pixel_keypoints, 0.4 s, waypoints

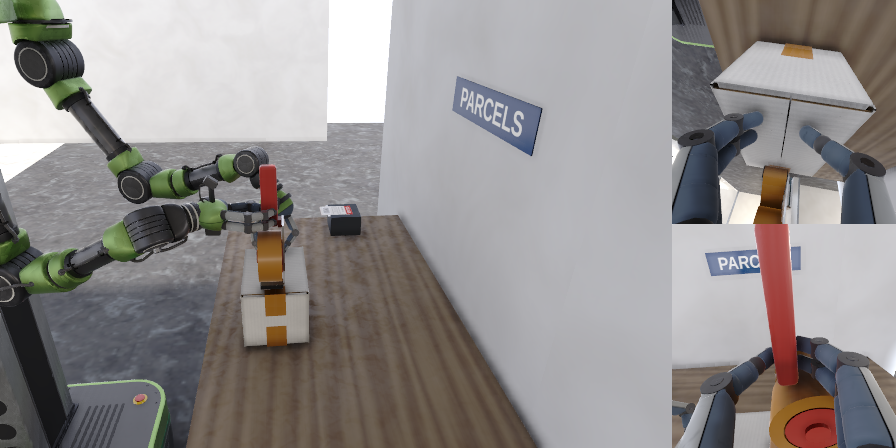R -141 -21 946, 99 -1 11, 11 41 -91, 16, tips 0 -15 145, 12 18 146, -12 18 146. L -165 64 1197, -6 100 0, 98 6 17, 42, tips 0 25 142, 12 -30 145, -12 -37 146. Base. Camera 744, 3 -90 -43

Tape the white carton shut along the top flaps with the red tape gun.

R378470557434467549433472564t500524488i500478490m500476489 L440466506452534507423531504t500513503i500494501m500500500 B500500500
